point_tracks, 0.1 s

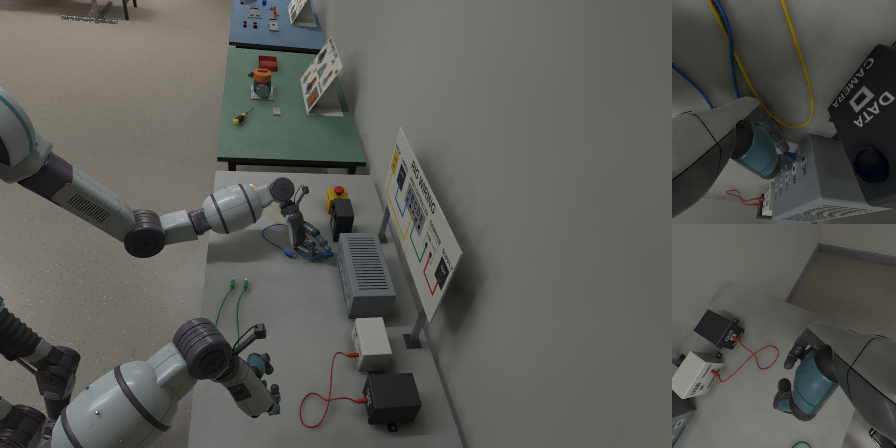R -142 342 984, 19 8 98, 28 95 -14, 8, tips 24 38 133, 26 79 136, 9 54 92. L -38 94 1485, 80 54 -27, 37 -79 -49, 1, tips 20 -42 154, 24 -71 156, 9 -56 78. Base. Camera 1885, 14 -75 -65
0: (250.4, 392.9, 0.867)
1: (269.2, 370.9, 0.986)
2: (272.5, 383.6, 0.982)
3: (0.024, 0.038, 0.133)
4: (0.026, 0.079, 0.136)
5: (0.009, 0.054, 0.092)
10: (295.8, 231.4, 1.518)
11: (324.6, 248.6, 1.480)
12: (322.4, 253.3, 1.490)
13: (0.020, -0.042, 0.154)
14: (0.024, -0.071, 0.156)
15: (0.009, -0.056, 0.078)
base: (0.000, 0.000, 0.000)

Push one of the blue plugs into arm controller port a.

0: (250.3, 392.9, 0.867)
1: (269.2, 370.9, 0.986)
2: (272.4, 383.5, 0.982)
3: (0.024, 0.037, 0.133)
4: (0.027, 0.079, 0.136)
5: (0.009, 0.054, 0.093)
10: (296.6, 232.2, 1.523)
11: (325.3, 248.6, 1.482)
12: (323.2, 253.4, 1.491)
13: (0.022, -0.054, 0.150)
14: (0.026, -0.059, 0.152)
